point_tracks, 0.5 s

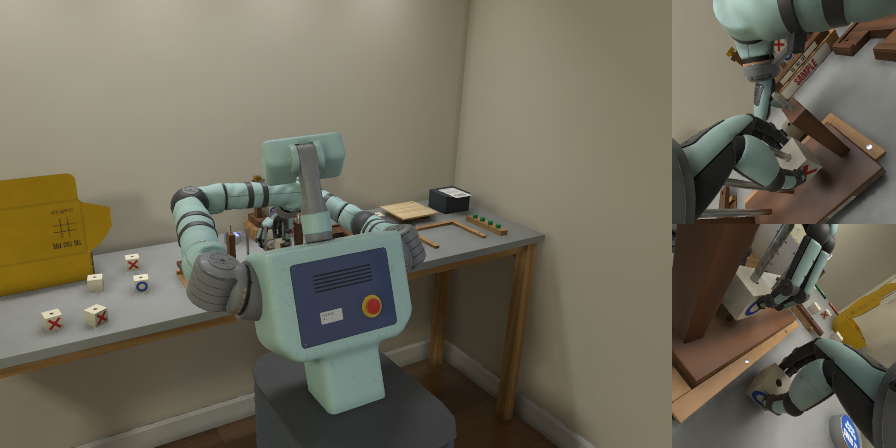R -203 67 1832, -2 94 33, -78 19 -59, 33, tips 13 15 105, 17 61 105, 3 61 105. L -157 48 1723, -2 94 34, 49 31 -82, 34, tips 13 -16 104, 18 -62 105, 3 -62 105. Base. Camera 1526, 2 -94 -34
0: (269.9, 208.0, 1.792)
1: (277.8, 242.4, 1.848)
2: (263.4, 246.1, 1.817)
3: (0.013, 0.015, 0.105)
4: (0.017, 0.061, 0.105)
5: (0.003, 0.061, 0.105)
10: (281.7, 200.7, 1.682)
11: (285.7, 242.4, 1.701)
12: (278.3, 236.4, 1.745)
13: (0.013, -0.016, 0.104)
14: (0.018, -0.062, 0.105)
15: (0.003, -0.062, 0.105)
base: (0.000, 0.000, 0.000)

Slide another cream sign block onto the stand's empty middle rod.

0: (270.0, 208.0, 1.792)
1: (275.9, 242.9, 1.844)
2: (265.4, 245.6, 1.821)
3: (0.013, 0.027, 0.103)
4: (0.017, 0.053, 0.104)
5: (0.003, 0.057, 0.104)
10: (281.9, 202.6, 1.684)
11: (286.1, 244.3, 1.702)
12: (278.3, 238.1, 1.747)
13: (0.013, -0.015, 0.105)
14: (0.018, -0.063, 0.105)
15: (0.003, -0.064, 0.105)
